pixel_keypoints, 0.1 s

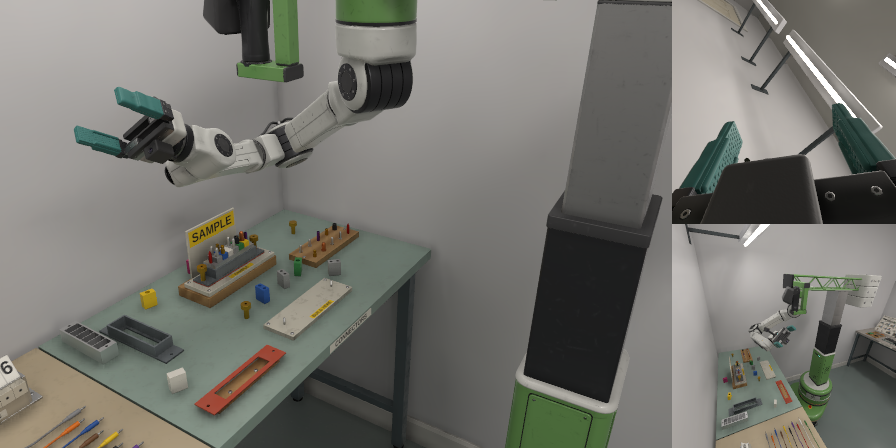R -353 -162 880, -55 -14 -82, 77 -48 -43, 94. Base. Camera 1614, -1 -90 -43

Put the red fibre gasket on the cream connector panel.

R335387521256410526294351517 B500500500
